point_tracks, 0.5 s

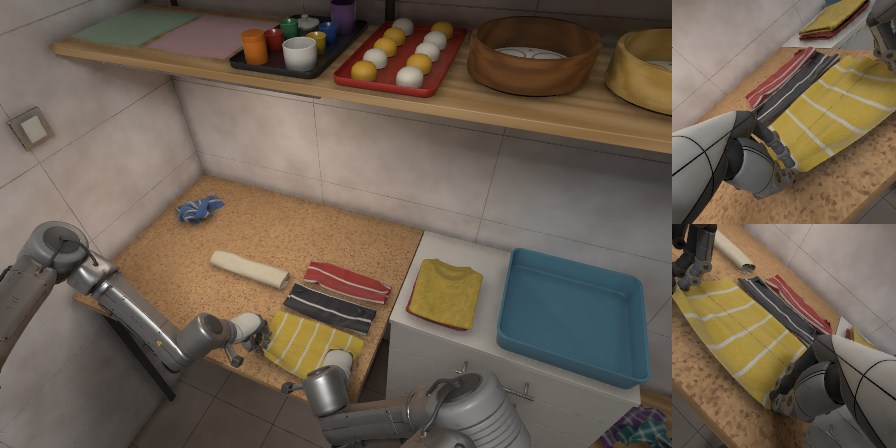R -2 391 1020, 6 72 70, 22 -69 69, 0, tips 17 44 135, 25 52 135, 8 56 136, -11 44 64. L -205 326 1087, 6 72 70, -54 61 -58, 0, tips 18 -49 133, 25 -64 134, 4 -52 136, -11 -47 60. Base. Camera 1806, -5 -72 -69
0: (331.2, 356.9, 0.936)
1: (333.5, 384.5, 1.013)
2: (335.2, 376.8, 1.027)
3: (0.017, 0.044, 0.135)
4: (0.025, 0.052, 0.135)
5: (0.008, 0.056, 0.136)
6: (-0.011, 0.044, 0.064)
10: (248.4, 321.2, 1.004)
11: (255.1, 349.1, 1.081)
12: (260.1, 343.2, 1.093)
13: (0.018, -0.049, 0.133)
14: (0.025, -0.064, 0.134)
15: (0.004, -0.052, 0.136)
16: (-0.011, -0.047, 0.060)
base: (0.000, 0.000, 0.000)

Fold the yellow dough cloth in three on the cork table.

0: (331.4, 353.9, 0.930)
1: (333.6, 381.8, 1.006)
2: (335.4, 374.1, 1.020)
3: (0.019, 0.064, 0.128)
4: (0.023, 0.044, 0.131)
5: (0.006, 0.045, 0.130)
6: (-0.012, 0.046, 0.060)
10: (248.3, 321.2, 1.003)
11: (255.1, 349.1, 1.081)
12: (260.0, 343.2, 1.093)
13: (0.019, -0.060, 0.128)
14: (0.024, -0.060, 0.133)
15: (0.005, -0.043, 0.131)
16: (-0.011, -0.046, 0.060)
